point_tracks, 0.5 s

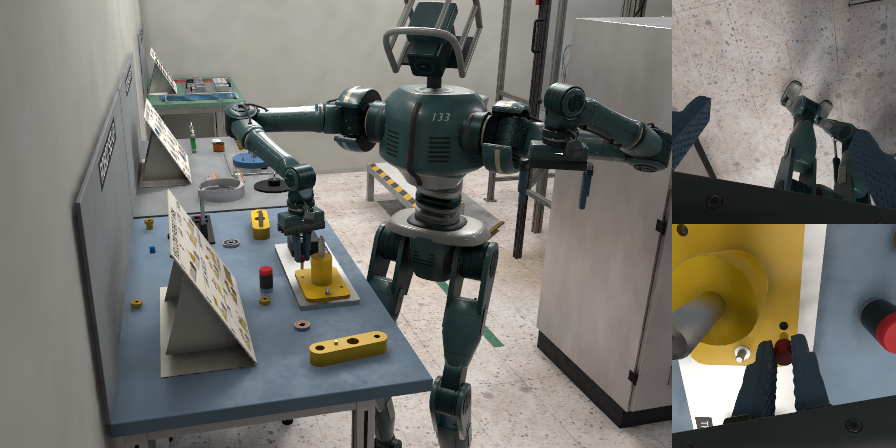R -87 82 1702, 0 94 35, -88 17 -45, 13. L 447 -48 1383, -1 94 35, -98 -7 17, 110. Base. Camera 1608, 0 -94 -35
0: (300.0, 210.9, 1.661)
1: (306.8, 254.1, 1.710)
2: (295.0, 256.6, 1.695)
10: (557.8, 143.1, 1.341)
11: (518.3, 197.7, 1.394)
12: (583.5, 201.9, 1.372)
base: (0.000, 0.000, 0.000)

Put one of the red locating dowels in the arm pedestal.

0: (300.2, 221.8, 1.671)
1: (304.5, 264.9, 1.717)
2: (297.5, 266.5, 1.708)
10: (557.8, 143.0, 1.340)
11: (518.2, 197.6, 1.394)
12: (583.4, 201.8, 1.371)
